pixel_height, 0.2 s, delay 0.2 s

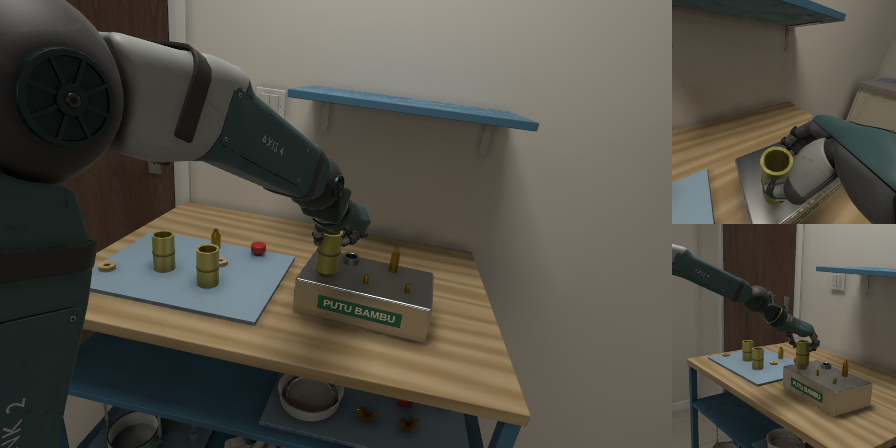R 29 302 674, -27 80 54, 90 1 44, 37, tips 15 20 124, 24 72 125, 6 71 125. Camera 458, 4 37 93, 99 -12 0

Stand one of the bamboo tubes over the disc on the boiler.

R331243145500500500486t501521495i499490498m500490497
